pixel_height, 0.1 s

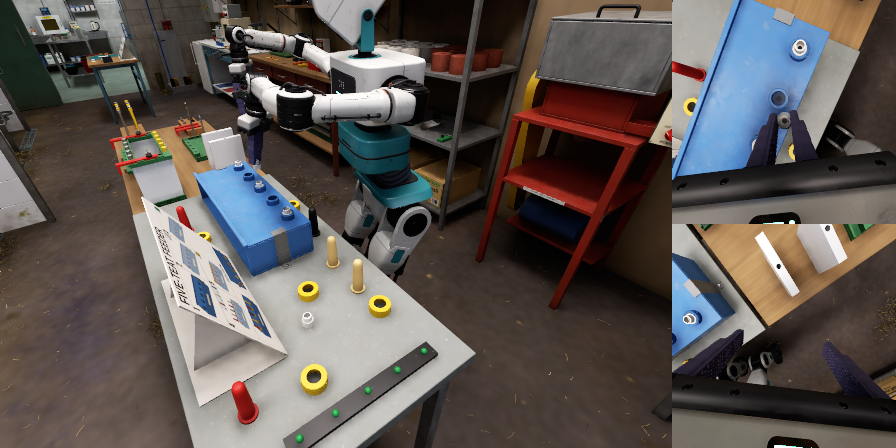R -381 367 1410, 0 100 0, 17 0 99, 128. L -302 457 1067, -23 97 12, 43 -1 90, 20. Base. Camera 643, -3 57 82, 100 4 0

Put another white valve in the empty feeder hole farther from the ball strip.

R248105275 L250160181499510501494 B500500500
